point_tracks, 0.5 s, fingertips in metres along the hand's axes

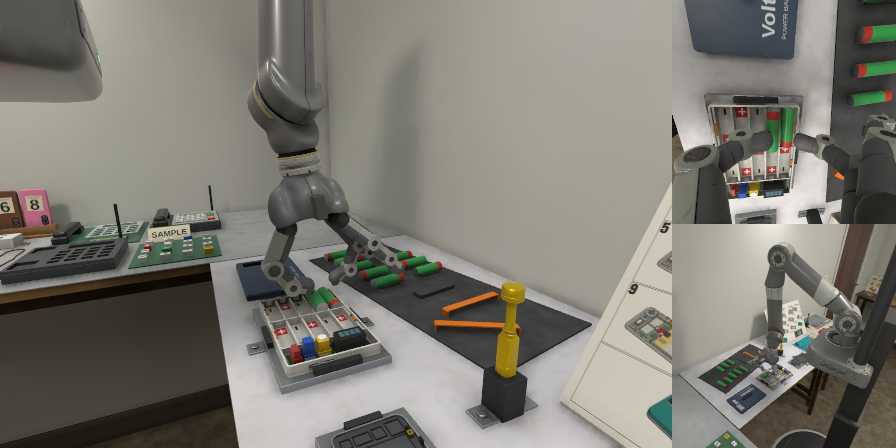R -20 95 549, 16 95 28, 91 -25 32, 24, tips 0 -25 158, 30 113 167, 0 22 160, -30 116 164. Camera 270, -3 -97 -24
0: (307.6, 210.5, 0.516)
1: (308.6, 288.9, 0.542)
2: (334.8, 280.2, 0.556)
3 thumb: (0.000, -0.025, 0.158)
4 index: (0.030, 0.113, 0.167)
5 middle: (0.000, 0.022, 0.160)
6 ring: (-0.030, 0.116, 0.164)

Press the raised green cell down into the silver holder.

0: (315.4, 218.2, 0.523)
1: (315.9, 295.0, 0.550)
2: (341.6, 286.3, 0.564)
4 index: (0.030, 0.125, 0.157)
5 middle: (0.000, 0.023, 0.160)
6 ring: (-0.030, 0.124, 0.158)
